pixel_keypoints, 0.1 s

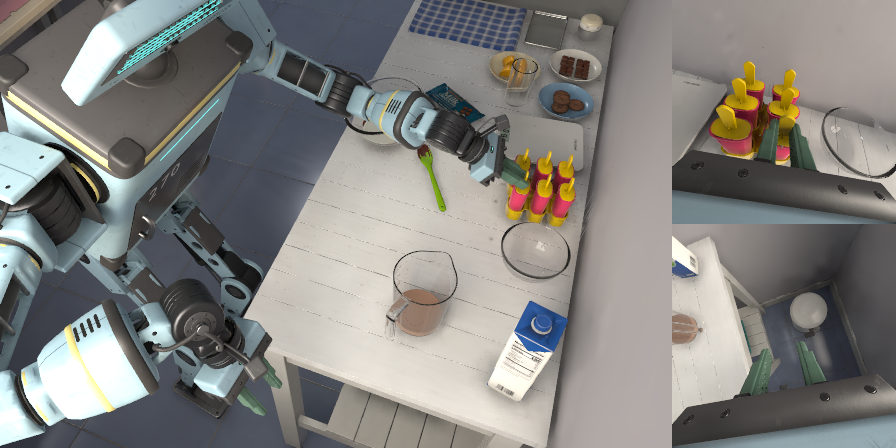R -107 260 881, 39 69 60, -45 72 -53, 36. L 408 -98 1263, 85 46 27, -25 79 -56, 16. Base. Camera 1057, -1 -61 -79

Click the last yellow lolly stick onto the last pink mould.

R390686500 L641392500683446495684418504 B500500500
